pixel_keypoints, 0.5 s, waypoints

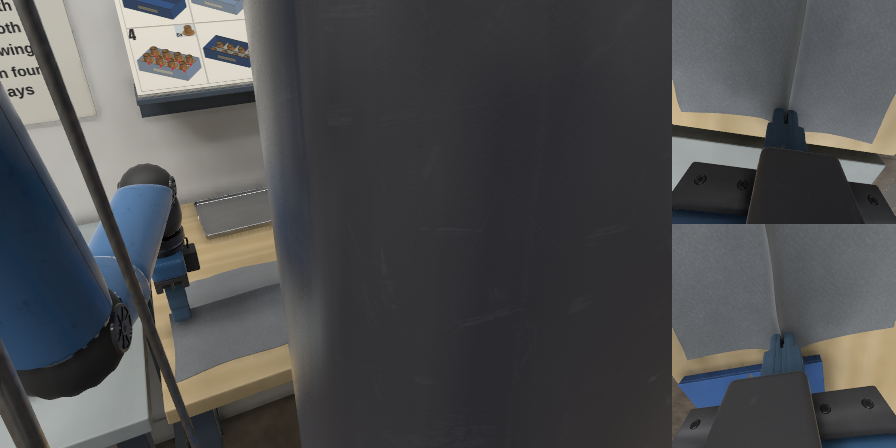R -26 91 838, 5 88 47, -38 -42 82, 2. L -261 146 756, 5 88 47, 39 41 -82, 2. Base. Camera 500, -5 -88 -47

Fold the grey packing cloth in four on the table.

R478448476484541481481534475 L322496475340597479339588474 B500500500
